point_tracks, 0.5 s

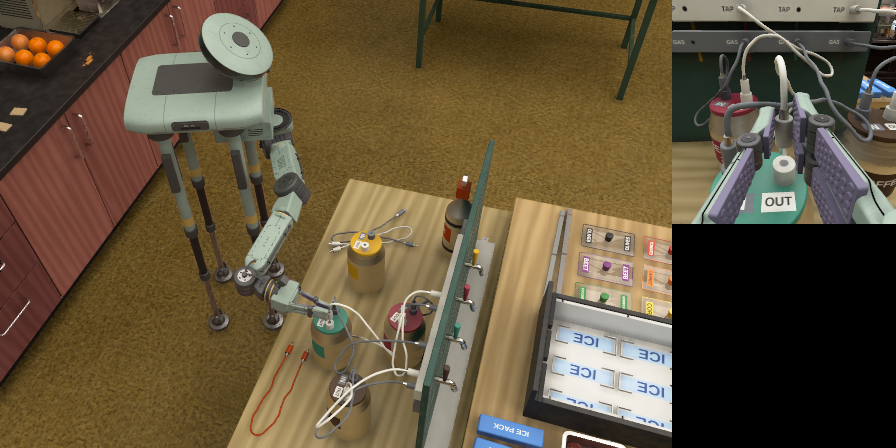R -34 242 1855, 93 31 -21, -37 70 -61, 15. Base. Camera 1822, -4 -67 -75
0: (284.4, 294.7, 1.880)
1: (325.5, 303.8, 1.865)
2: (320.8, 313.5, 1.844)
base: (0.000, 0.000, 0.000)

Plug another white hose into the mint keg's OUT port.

0: (284.4, 293.9, 1.878)
1: (324.5, 305.1, 1.859)
2: (321.8, 310.6, 1.847)
